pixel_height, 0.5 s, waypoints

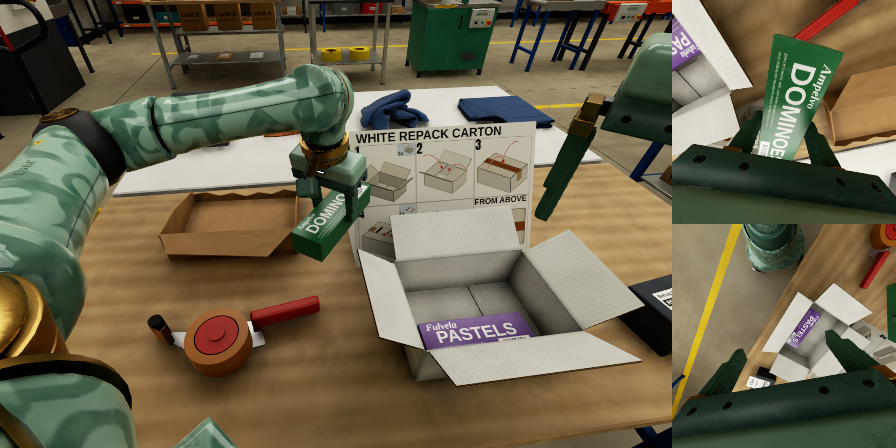R 222 163 177, 0 100 0, -79 0 61, 110. L -3 360 455, 9 98 17, -87 0 49, 57. Base. Head 38 41. Camera 573, 0 66 75, 100 0 0

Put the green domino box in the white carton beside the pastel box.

R638233410500500500500 L438239218500558499495
